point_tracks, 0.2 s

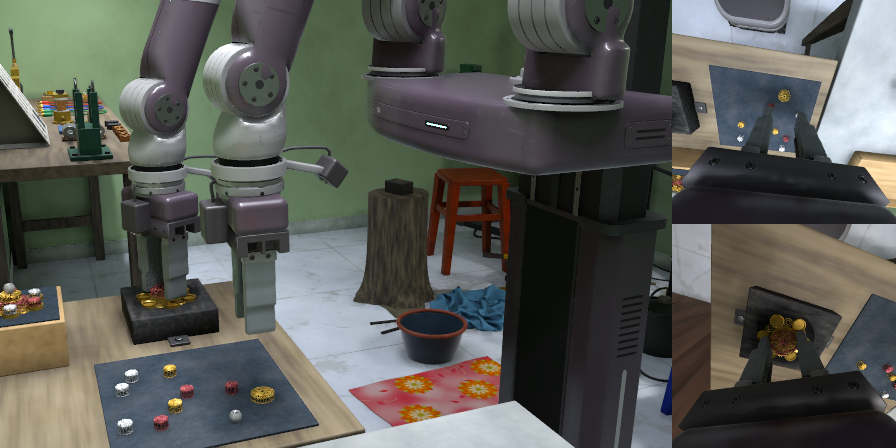R -217 76 950, -1 96 27, 76 18 -63, 36. L -80 86 735, 1 96 28, 33 26 -91, 33. Base. Camera 1180, 0 -96 -27
0: (158.0, 190.9, 0.918)
1: (150.0, 278.4, 0.967)
2: (177.1, 288.4, 0.932)
10: (249.0, 191.9, 0.702)
11: (260.1, 321.0, 0.711)
12: (247.5, 301.4, 0.759)
base: (0.000, 0.000, 0.000)

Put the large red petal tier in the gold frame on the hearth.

0: (158.5, 194.0, 0.919)
1: (151.0, 281.4, 0.968)
2: (176.9, 291.2, 0.934)
10: (248.8, 191.9, 0.702)
11: (259.9, 321.0, 0.712)
12: (247.3, 301.4, 0.760)
